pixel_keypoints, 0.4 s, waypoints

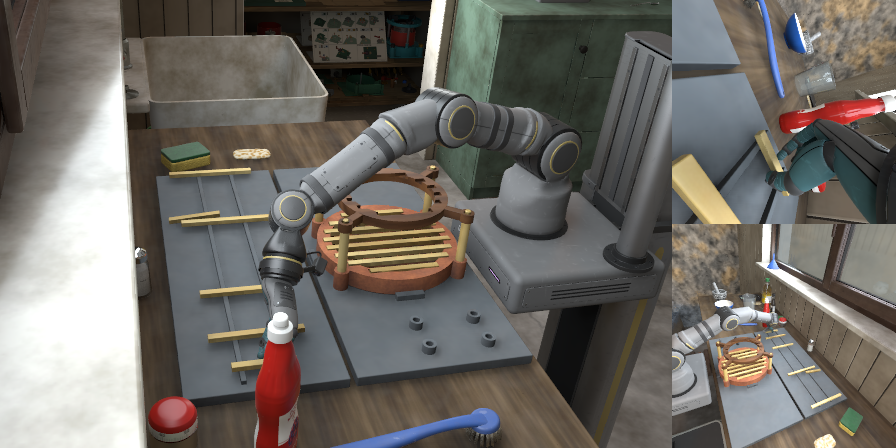R -102 197 1111, -41 87 28, 30 42 -85, 10, tips 13 23 104, 13 55 106, 5 37 62. Base. Camera 779, 6 -86 -51

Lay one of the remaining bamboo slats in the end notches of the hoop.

R462597500428694498431707503t500505500i500494500m500500500 B500500500
